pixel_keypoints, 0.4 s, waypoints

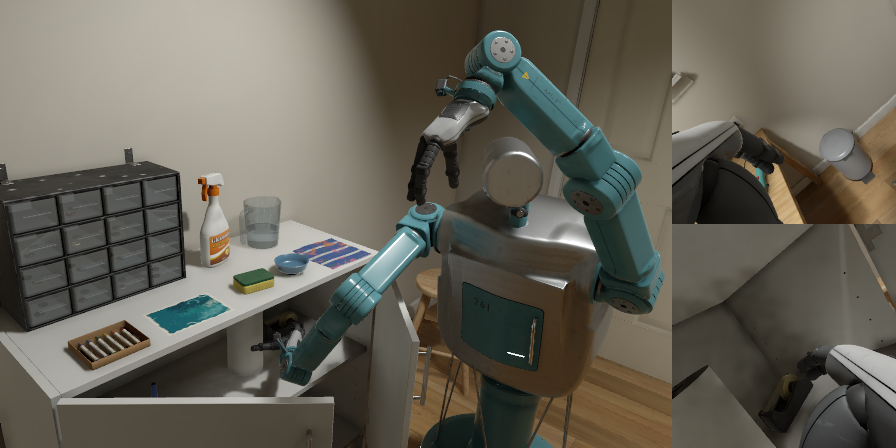R -189 330 1483, -77 -1 63, 62 -24 75, 96, tips 15 -34 109, 21 127 110, 4 128 110. L 157 -57 796, -5 94 34, 66 -22 72, 96, tips 15 12 123, 21 -106 124, 4 -106 125. Camera 975, 5 -94 -34

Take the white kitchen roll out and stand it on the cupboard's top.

R448665537405668534433645533t500503502i500495503m500495503 L607329500
